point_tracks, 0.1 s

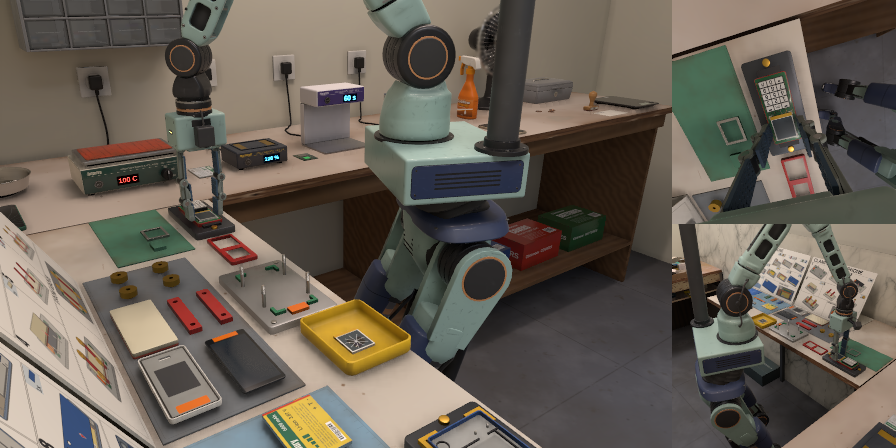R -258 -35 1069, 0 93 38, 83 -21 52, 44. Base. Camera 414, 0 -93 -38
0: (196.8, 144.9, 1.023)
1: (186.7, 208.4, 1.052)
2: (218.1, 202.1, 1.085)
base: (0.000, 0.000, 0.000)

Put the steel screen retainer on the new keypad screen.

0: (196.5, 141.2, 1.021)
1: (186.3, 205.0, 1.049)
2: (217.8, 198.8, 1.082)
